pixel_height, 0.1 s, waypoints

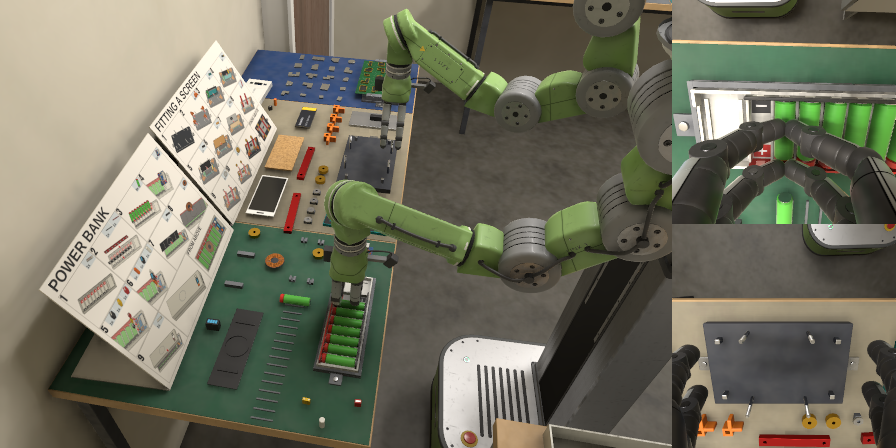R 155 762 1150, 0 100 0, -15 0 -99, 126, tips 18 -74 147, 18 74 147, -18 74 147, -18 -74 147. L 35 856 676, 0 100 0, -17 0 -98, 0, tips 18 7 146, 18 -6 146, -18 -5 146, -18 7 146. Base. Camera 899, 1 69 72, 100 -1 0

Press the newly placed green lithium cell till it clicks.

R392126137500500500500 L344292054500499500503t500506500i500494500m500494500r500505500 B500500500
